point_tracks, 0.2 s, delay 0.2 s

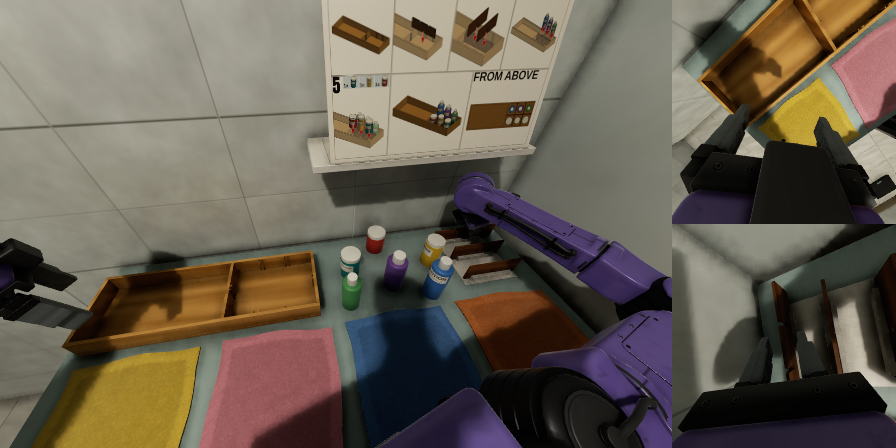R 410 3 710, 44 36 82, 16 87 -47, 36. L -435 122 380, 17 58 79, 77 43 -48, 94. Base. Head -25 42. Camera 1358, 0 -74 -67
0: (471.4, 207.8, 0.611)
1: (465.9, 216.2, 0.723)
2: (474.0, 232.3, 0.697)
10: (-38.4, 265.6, 0.284)
11: (76.0, 319.9, 0.353)
12: (60.4, 279.0, 0.407)
base: (0.000, 0.000, 0.000)
head: (-0.436, 0.732)

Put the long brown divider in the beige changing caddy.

0: (461.6, 205.0, 0.647)
1: (460.1, 219.9, 0.752)
2: (469.5, 233.4, 0.716)
10: (-38.5, 265.7, 0.284)
11: (75.9, 320.0, 0.353)
12: (60.3, 279.0, 0.407)
